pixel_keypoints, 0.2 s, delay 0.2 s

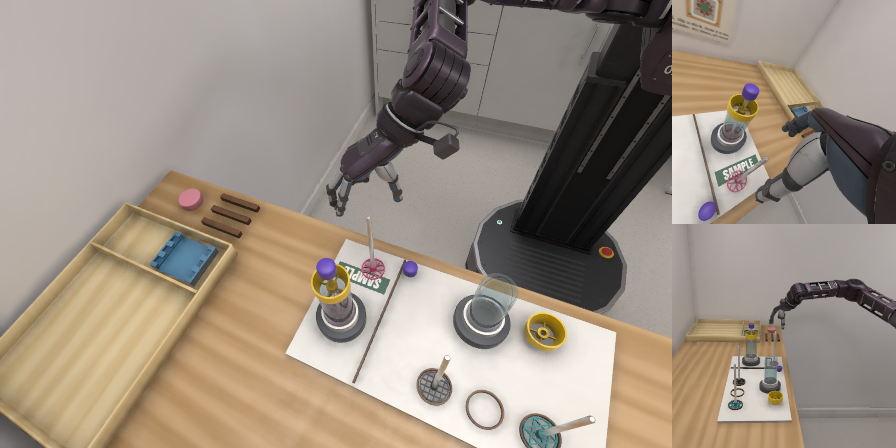R 49 -34 570, 13 66 74, -98 18 2, 79, tips 13 -6 104, 20 85 106, 5 86 106, -8 34 56, -18 32 50. Base. Camera 677, -12 -56 -82

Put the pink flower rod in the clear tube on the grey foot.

R526400553550484544514494543t500524501i500480500m501479500r500500500l500500500 B500500500
